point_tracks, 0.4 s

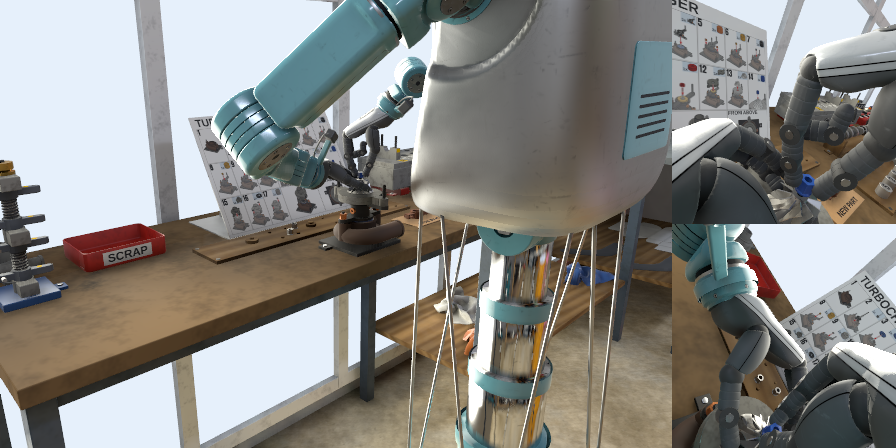R 53 -116 1179, 0 95 30, -96 -9 28, 1, tips 15 35 124, 16 57 126, 7 44 64. L 49 -85 1191, 84 36 41, 31 30 -90, 40, tips 18 -18 124, 25 -70 125, 8 -76 124. Base. Camera 406, 0 -95 -30
0: (360.2, 112.9, 1.143)
1: (364.0, 169.6, 1.176)
2: (354.8, 169.1, 1.182)
3: (0.015, 0.035, 0.124)
4: (0.016, 0.057, 0.126)
5: (0.007, 0.044, 0.064)
10: (310.2, 161.8, 1.142)
11: (362.3, 187.3, 1.164)
12: (352.7, 180.9, 1.218)
13: (0.018, -0.018, 0.124)
14: (0.025, -0.070, 0.125)
15: (0.008, -0.076, 0.124)
base: (0.000, 0.000, 0.000)

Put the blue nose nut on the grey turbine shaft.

0: (359.9, 113.3, 1.144)
1: (365.1, 170.0, 1.177)
2: (353.4, 169.3, 1.184)
3: (0.014, 0.031, 0.125)
4: (0.015, 0.062, 0.126)
5: (0.006, 0.044, 0.063)
10: (310.4, 166.3, 1.145)
11: (361.2, 191.3, 1.172)
12: (354.0, 186.6, 1.213)
13: (0.016, -0.036, 0.120)
14: (0.023, -0.061, 0.123)
15: (0.007, -0.068, 0.123)
